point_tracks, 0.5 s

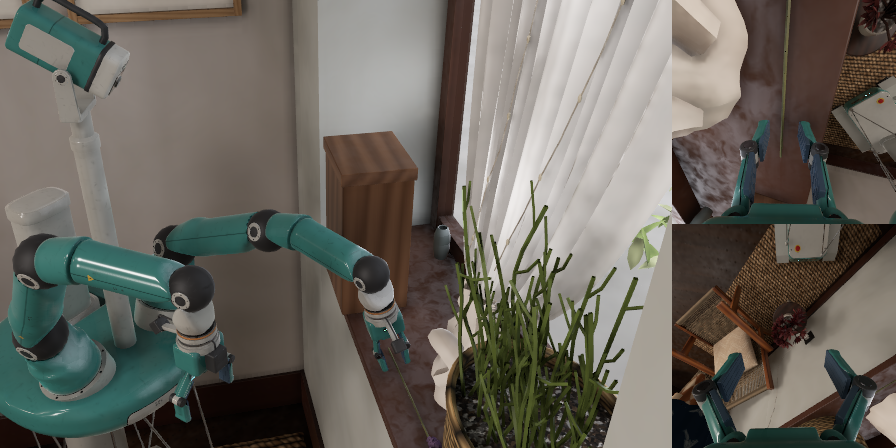R -223 299 1164, 0 86 51, 54 -43 73, 96. L 123 284 1431, 24 81 54, -94 33 -7, 37. Camera 1011, 0 -86 -51
0: (197.8, 343.7, 1.103)
1: (181.3, 419.2, 1.122)
2: (227.0, 377.3, 1.207)
10: (381.8, 316.2, 1.366)
11: (380.5, 362.5, 1.429)
12: (405.7, 353.3, 1.434)

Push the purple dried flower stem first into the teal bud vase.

0: (197.5, 343.3, 1.103)
1: (181.1, 418.9, 1.122)
2: (226.8, 377.0, 1.207)
10: (384.0, 322.7, 1.377)
11: (385.0, 367.5, 1.440)
12: (405.4, 360.2, 1.444)
